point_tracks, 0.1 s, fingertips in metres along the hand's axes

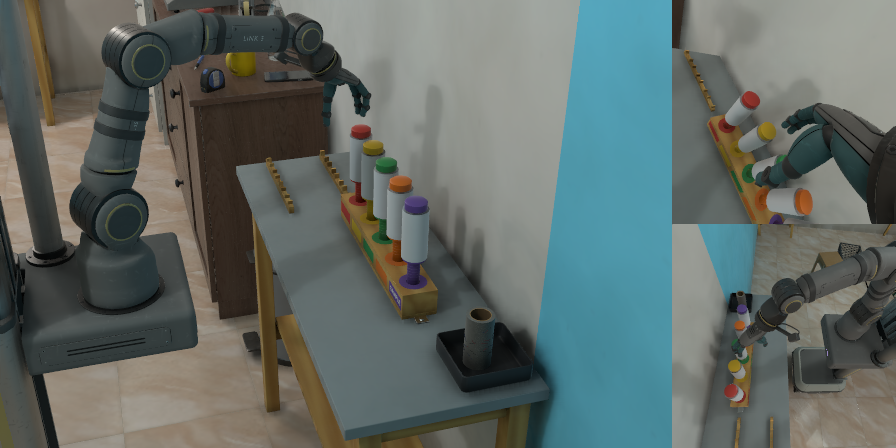R 15 -212 1716, 1 87 50, 78 -32 54, 70, tips 12 -2 105, 18 81 105, 4 81 105. Base. Camera 979, -1 -87 -50
0: (342.0, 55.0, 1.656)
1: (324.3, 120.3, 1.692)
2: (360.3, 108.4, 1.741)
3 thumb: (0.012, -0.002, 0.105)
4 index: (0.018, 0.081, 0.105)
5 middle: (0.004, 0.081, 0.105)
base: (0.000, 0.000, 0.000)

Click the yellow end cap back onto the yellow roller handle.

0: (336.3, 54.8, 1.648)
1: (318.3, 120.3, 1.683)
2: (354.7, 108.7, 1.732)
3 thumb: (0.013, -0.003, 0.105)
